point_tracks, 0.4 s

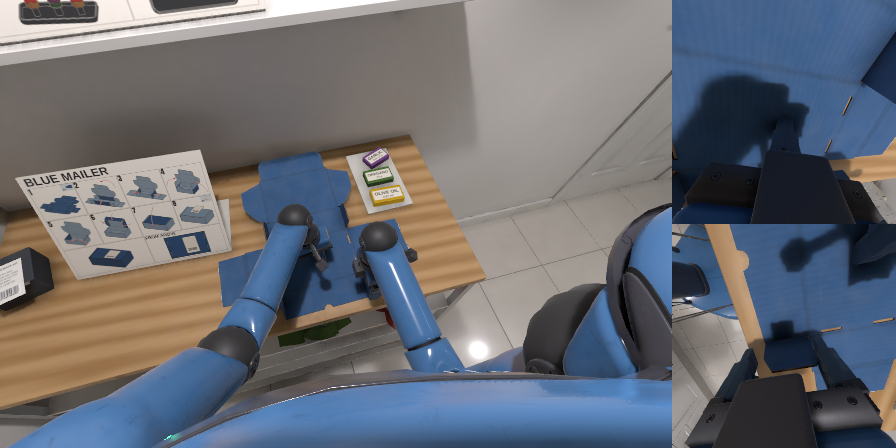R 87 148 870, 0 52 85, -27 -82 50, 82. L -41 92 937, 23 45 86, 93 -35 -6, 0. Base. Camera 861, 0 -52 -85
0: (372.4, 259.6, 0.768)
1: (374.3, 296.9, 0.845)
2: (361.9, 262.0, 0.895)
10: (307.9, 238.0, 0.834)
11: (323.8, 254.1, 0.937)
12: (317.3, 256.5, 0.938)
base: (0.000, 0.000, 0.000)

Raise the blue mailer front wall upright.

0: (372.0, 257.2, 0.776)
1: (373.9, 294.5, 0.852)
2: (361.6, 260.1, 0.904)
10: (309.1, 241.4, 0.852)
11: (324.6, 257.0, 0.954)
12: (318.2, 259.4, 0.955)
